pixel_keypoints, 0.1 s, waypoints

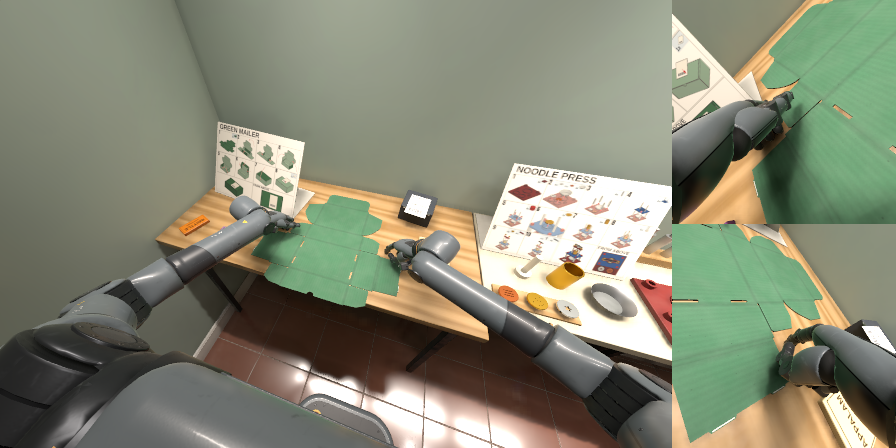R 210 137 748, 1 73 68, -29 -65 70, 0, tips 36 77 94, 30 111 121, 6 40 65, -13 38 60. L -211 45 850, -5 73 68, -42 61 -68, 0, tips 67 -95 80, 27 -81 105, 6 -84 110, -16 -79 105. Head 18 47. Camera 1454, 0 -68 -73

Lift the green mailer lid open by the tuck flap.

R568525502563565500560558500t500500500i500499500m500500501r500500500 L439481501441520500444514500t500500500i500500500m500500501r500499500
